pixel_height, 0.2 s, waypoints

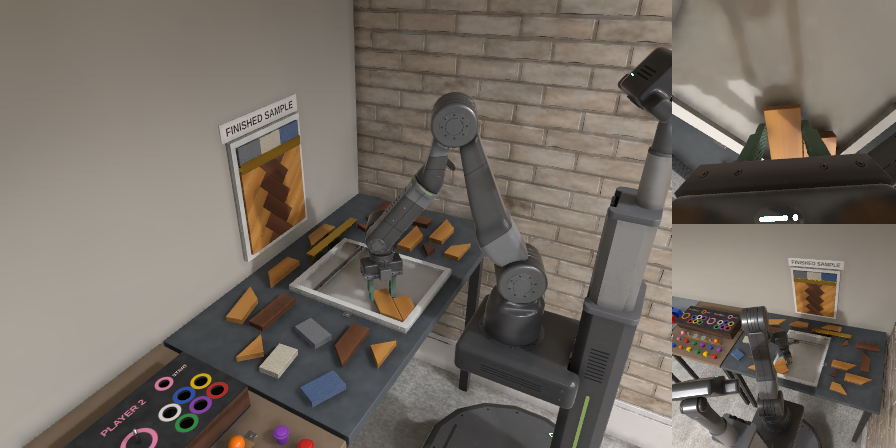R 89 912 1198, 0 100 1, 98 -1 21, 49. Base. Camera 946, -2 49 87, 100 5 0

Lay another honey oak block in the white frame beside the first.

R381293034499501500509 B500500500
